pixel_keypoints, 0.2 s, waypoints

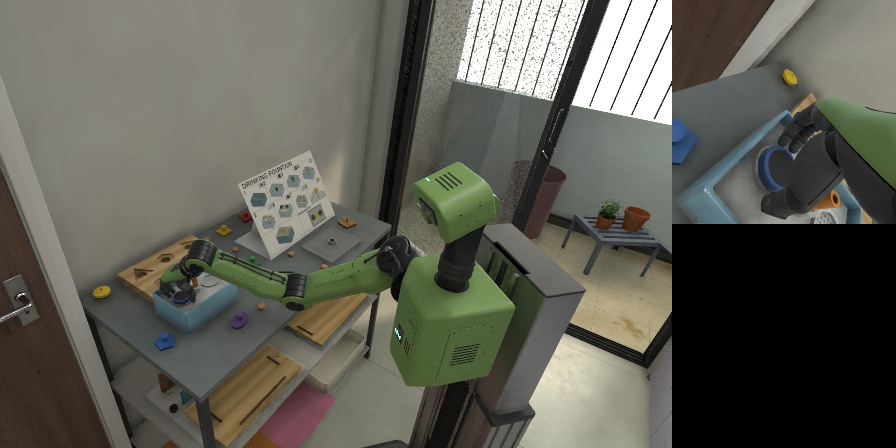R -456 211 1217, -1 73 68, -95 -23 23, 59, tips 15 10 125, 24 84 125, 6 83 125, -10 40 65. Base. Camera 1791, 7 -84 -53

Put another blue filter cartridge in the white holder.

R334559489358605490332594491t500495500i500506500m500505500r500500501 B500500500
